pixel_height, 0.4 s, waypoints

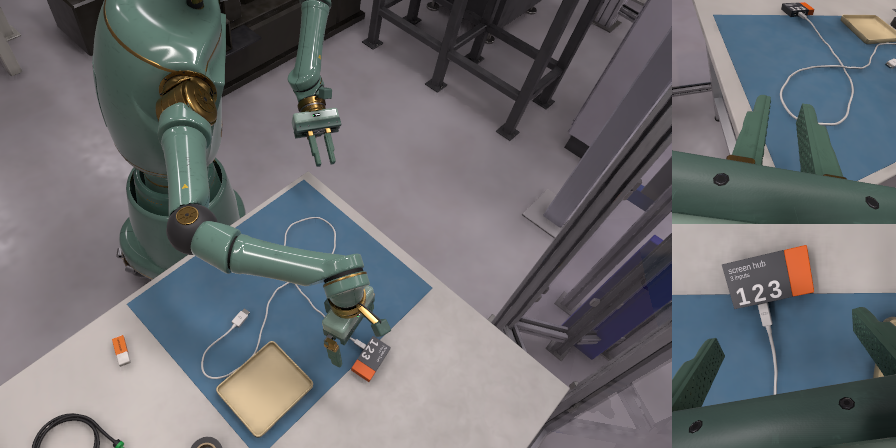R 110 987 418, 17 98 -11, -54 0 -84, 110. L 47 949 852, 26 37 -89, -96 0 -28, 24. Camera 1061, 6 82 57, 100 -8 0

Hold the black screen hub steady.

R354338070500500500494 L325161107500500500500
